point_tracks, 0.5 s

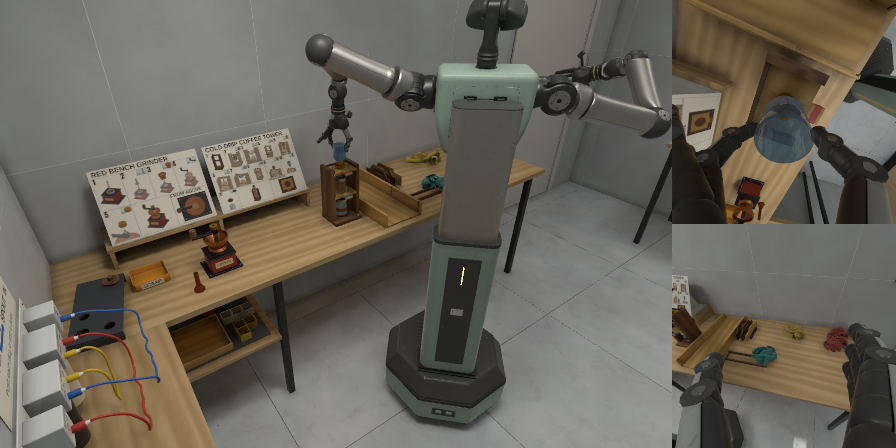R 921 -601 1753, -66 -3 75, 68 -45 58, 126, tips 0 -75 145, 23 74 147, 0 74 147, -23 74 147. L 15 -336 1788, 4 84 54, 77 32 -55, 55, tips 0 37 145, 23 -102 130, 0 -35 147, -23 -100 132. Base. Camera 997, -3 -85 -52
0: (583.8, 74.4, 1.663)
1: (545.7, 85.6, 1.711)
2: (558.6, 77.0, 1.796)
3: (0.000, -0.075, 0.145)
4: (0.023, 0.074, 0.147)
5: (0.000, 0.074, 0.147)
6: (-0.023, 0.074, 0.147)
10: (337.5, 118.2, 1.723)
11: (345.2, 147.2, 1.767)
12: (331.8, 143.5, 1.808)
13: (0.000, 0.037, 0.145)
14: (0.023, -0.102, 0.130)
15: (0.000, -0.035, 0.147)
16: (-0.023, -0.100, 0.132)
base: (0.000, 0.000, 0.000)

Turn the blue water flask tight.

10: (337.7, 118.6, 1.725)
11: (339.9, 148.2, 1.765)
12: (337.1, 143.4, 1.813)
13: (0.000, 0.026, 0.143)
14: (0.023, -0.090, 0.139)
15: (0.000, -0.018, 0.143)
16: (-0.023, -0.088, 0.141)
